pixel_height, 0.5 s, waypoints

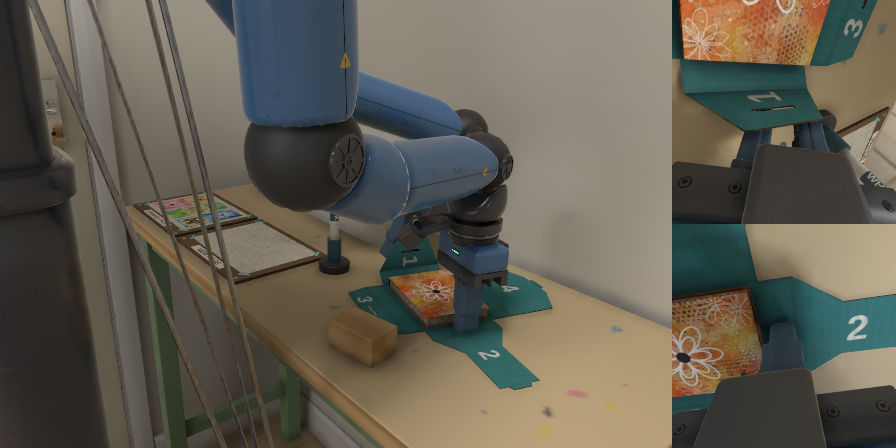R 179 396 699, 0 100 -1, 34 -1 -94, 0. L 99 372 881, -47 87 -16, -81 -50 -31, 23. Base. Camera 410, 0 34 94, 100 0 0

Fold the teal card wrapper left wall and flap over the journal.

R465326005501500500501 L394257026498505499500 B500500500
